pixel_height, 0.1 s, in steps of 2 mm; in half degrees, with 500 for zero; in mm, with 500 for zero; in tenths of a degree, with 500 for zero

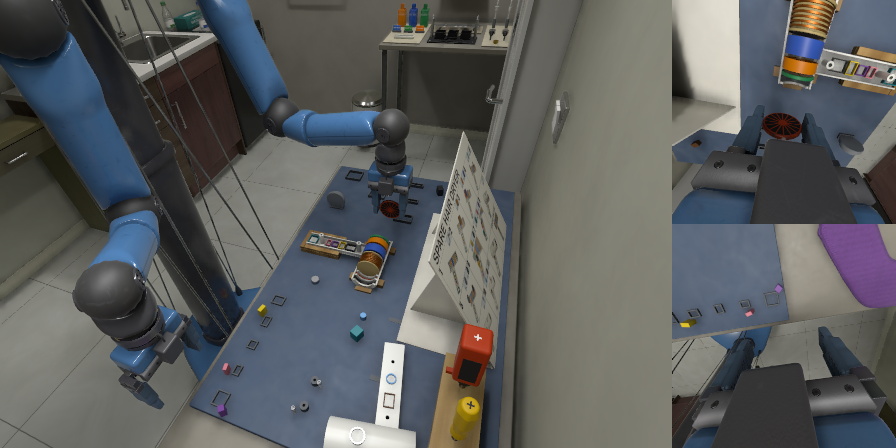R -319 584 293, 0 100 0, -35 0 -94, 94. L 87 604 702, 1 100 0, -93 0 36, 55. Base. Camera 1566, -5 68 74, 100 8 0

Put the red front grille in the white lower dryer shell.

R173370491 L381217488499500500495 B500500500
